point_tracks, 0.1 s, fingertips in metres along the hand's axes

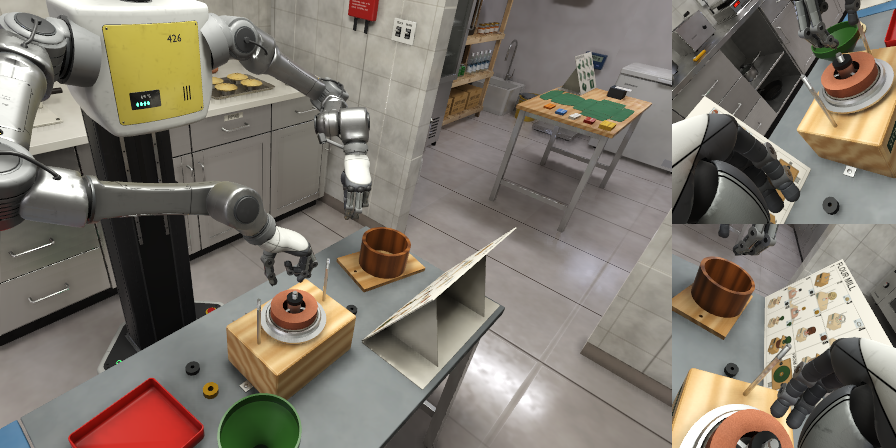R -107 112 919, -11 83 55, 91 -14 38, 41, tips 14 22 134, 26 79 135, 7 79 135, -11 43 71. L 34 -37 1141, -10 82 56, -20 -57 80, 25, tips 15 -30 134, 25 -71 135, 7 -71 135, -11 -44 71. Base. Camera 865, 10 -83 -56
0: (288.1, 229.7, 0.852)
1: (271.7, 277.7, 0.907)
2: (299.0, 272.5, 0.930)
3 thumb: (0.014, 0.022, 0.134)
4 index: (0.026, 0.079, 0.135)
5 middle: (0.007, 0.079, 0.135)
6 ring: (-0.011, 0.043, 0.071)
10: (353.4, 169.3, 1.074)
11: (345.9, 204.9, 1.159)
12: (349.7, 213.9, 1.123)
13 thumb: (0.015, -0.030, 0.134)
14 index: (0.025, -0.071, 0.135)
15 middle: (0.007, -0.071, 0.135)
16 ring: (-0.011, -0.044, 0.071)
base: (0.000, 0.000, 0.000)

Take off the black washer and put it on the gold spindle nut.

0: (296.2, 239.9, 0.863)
1: (279.8, 286.7, 0.918)
2: (306.8, 281.6, 0.940)
3 thumb: (0.014, 0.021, 0.134)
4 index: (0.026, 0.080, 0.135)
5 middle: (0.007, 0.080, 0.135)
10: (353.3, 169.2, 1.075)
11: (345.8, 204.8, 1.159)
12: (349.6, 213.9, 1.123)
